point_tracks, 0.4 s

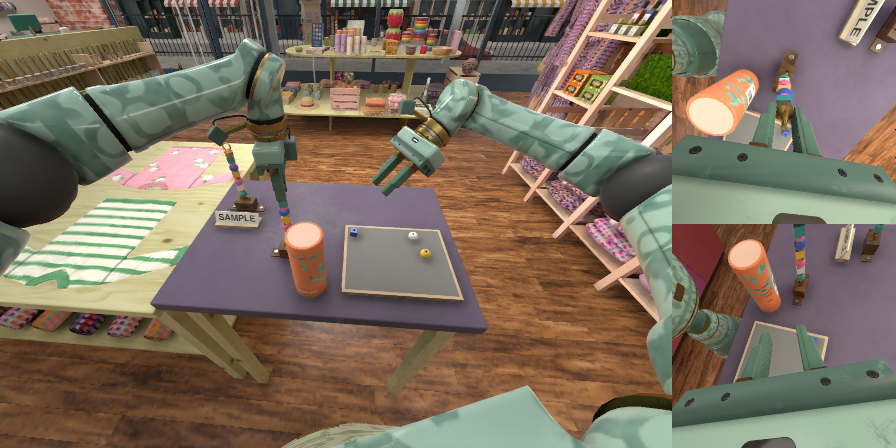R 102 -87 502, -67 68 31, -36 -66 66, 32. L -118 -71 487, 0 72 70, -9 -69 71, 21. Base. Camera 1472, 0 -71 -70
0: (424.1, 140.7, 0.464)
1: (387.2, 190.3, 0.484)
2: (375.6, 177.5, 0.519)
10: (268.7, 134.7, 0.404)
11: (280.8, 184.5, 0.502)
12: (279.3, 195.8, 0.473)
base: (0.000, 0.000, 0.000)

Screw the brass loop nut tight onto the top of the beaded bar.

0: (424.0, 140.7, 0.464)
1: (387.1, 190.3, 0.484)
2: (375.4, 177.5, 0.519)
10: (269.3, 137.8, 0.407)
11: (281.1, 187.3, 0.504)
12: (279.8, 197.3, 0.478)
